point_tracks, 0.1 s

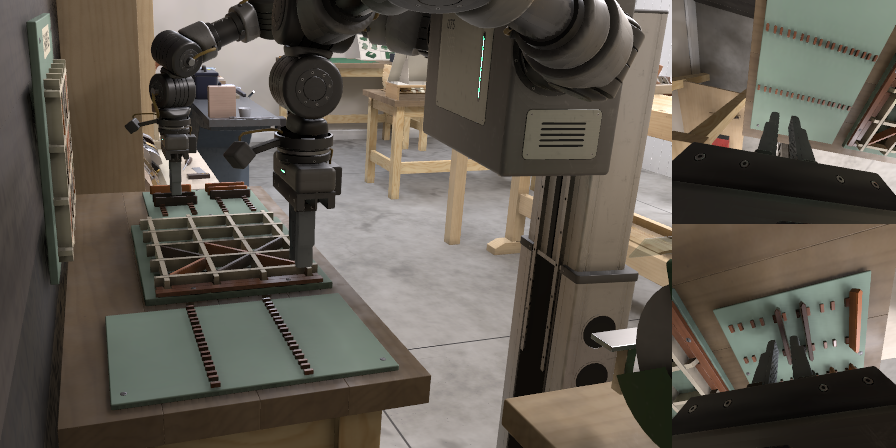R -346 -78 1519, -4 95 30, -32 -29 90, 18. L -44 37 877, -4 95 30, -33 -30 90, 15. Camera 437, 4 -95 -30
0: (172.9, 131.5, 1.483)
1: (175.7, 188.9, 1.502)
2: (173.7, 184.5, 1.536)
10: (302.3, 158.3, 0.840)
11: (296.1, 248.1, 0.893)
12: (304.0, 257.6, 0.861)

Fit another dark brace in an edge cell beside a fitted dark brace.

0: (173.2, 135.7, 1.487)
1: (176.0, 192.9, 1.506)
2: (174.0, 188.5, 1.540)
10: (302.2, 158.2, 0.841)
11: (296.1, 248.0, 0.893)
12: (304.0, 257.5, 0.861)
